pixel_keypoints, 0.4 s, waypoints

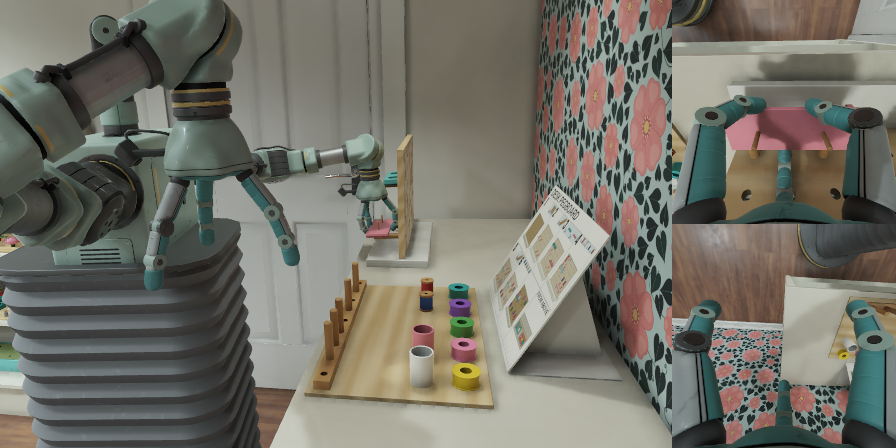R -130 33 580, 5 96 27, 61 -24 76, 142, tips 0 -82 147, 71 41 147, -71 41 147. L 117 10 1589, 10 96 27, -31 -22 92, 66, tips 0 35 145, 29 -14 145, -49 -27 146. Base. Camera 530, -5 -96 -26

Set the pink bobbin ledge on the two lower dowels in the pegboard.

R371382500t500500500i500500500 L534446500531498503544509497t500507500i505496500m495497500
